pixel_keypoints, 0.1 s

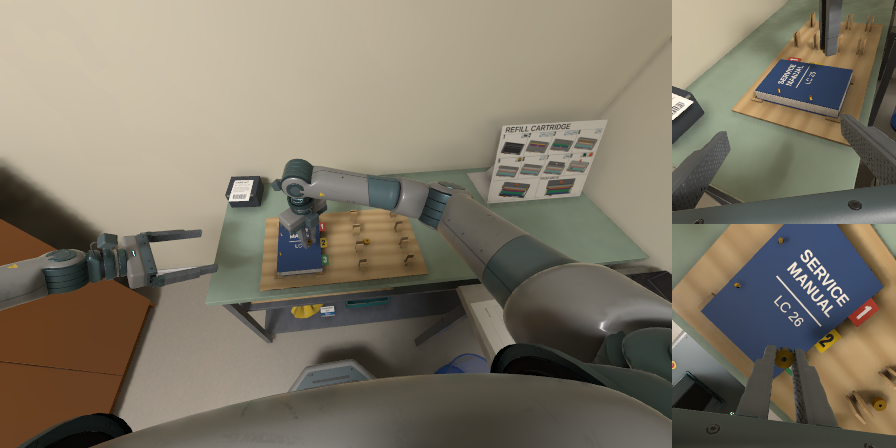R -86 55 739, 0 61 79, 71 -56 43, 19. L -370 74 659, 69 -8 72, 59 65 -49, 128. Base. Head -8 53. Camera 737, 0 -60 -80

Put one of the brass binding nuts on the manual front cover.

R446489493450528500455521490 L315549500 B500500500
